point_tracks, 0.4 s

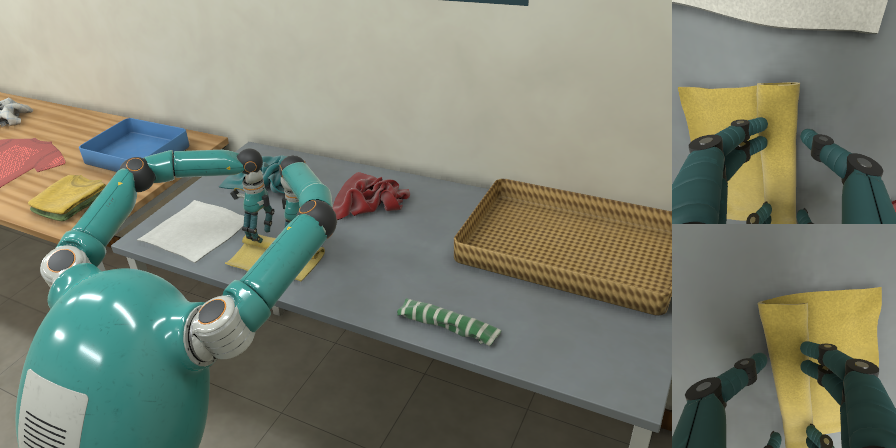R -99 50 1923, 6 84 54, -50 50 -71, 36, tips 0 -27 145, 12 26 147, -12 26 147. L -217 25 1979, 8 84 54, 50 -50 71, 36, tips 0 27 145, 12 -26 147, -12 -26 147. Base. Camera 1153, -10 -82 -56
0: (296.2, 204.5, 1.858)
1: (305.5, 235.4, 1.943)
2: (294.9, 245.6, 1.903)
3: (0.000, -0.027, 0.145)
4: (0.012, 0.026, 0.147)
5: (-0.012, 0.026, 0.147)
10: (254.7, 196.3, 1.914)
11: (266.2, 226.7, 1.999)
12: (255.2, 236.5, 1.959)
13: (0.000, 0.027, 0.145)
14: (0.012, -0.026, 0.147)
15: (-0.012, -0.026, 0.147)
base: (0.000, 0.000, 0.000)

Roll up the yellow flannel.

0: (295.5, 205.6, 1.856)
1: (305.7, 235.8, 1.944)
2: (292.7, 247.9, 1.895)
3: (0.000, -0.034, 0.145)
4: (0.012, 0.033, 0.147)
5: (-0.012, 0.033, 0.147)
10: (254.3, 197.2, 1.913)
11: (266.7, 227.0, 2.001)
12: (253.1, 238.7, 1.952)
13: (0.000, 0.034, 0.145)
14: (0.012, -0.033, 0.147)
15: (-0.012, -0.033, 0.147)
